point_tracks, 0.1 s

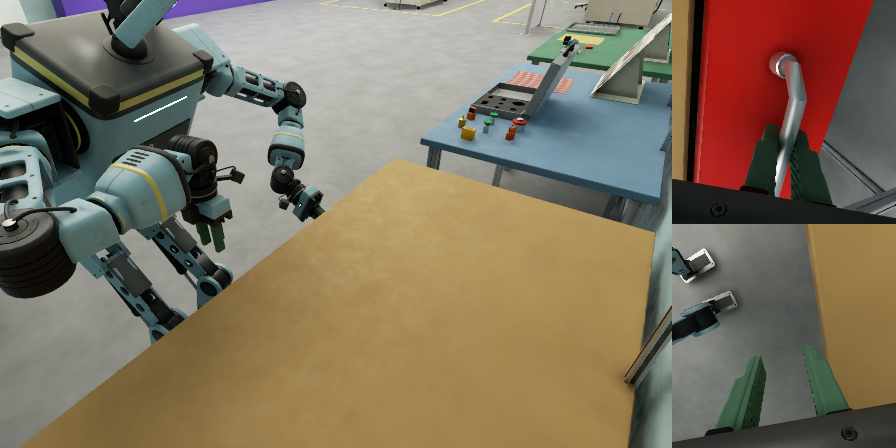R -268 40 898, 1 82 58, 82 32 -47, 34. L -18 4 1254, 72 68 -14, -38 56 74, 12. Base. Camera 1438, -1 -81 -58
0: (200.6, 194.1, 0.828)
1: (203.3, 237.2, 0.910)
2: (220.3, 245.6, 0.885)
10: (301.1, 197.7, 1.270)
11: (327.2, 227.2, 1.265)
12: (331.2, 221.3, 1.242)
base: (0.000, 0.000, 0.000)

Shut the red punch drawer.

0: (200.8, 193.9, 0.829)
1: (203.5, 237.0, 0.911)
2: (220.4, 245.5, 0.886)
10: (304.2, 198.4, 1.270)
11: (331.2, 226.6, 1.261)
12: (333.7, 222.9, 1.246)
